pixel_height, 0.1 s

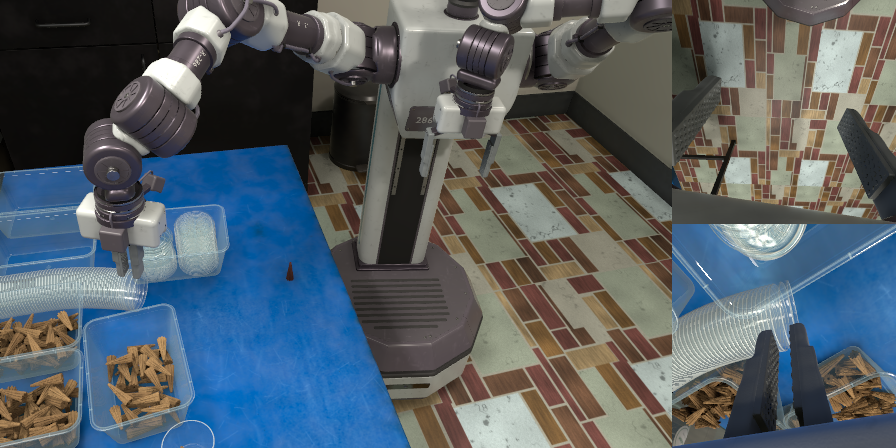R -266 653 608, -6 100 1, 100 6 -7, 12. L 266 585 853, 0 100 0, 100 0 9, 104. Camera 723, 5 65 76, 100 -8 0

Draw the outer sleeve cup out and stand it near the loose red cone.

R132275068500500500488 L454168138500500500500
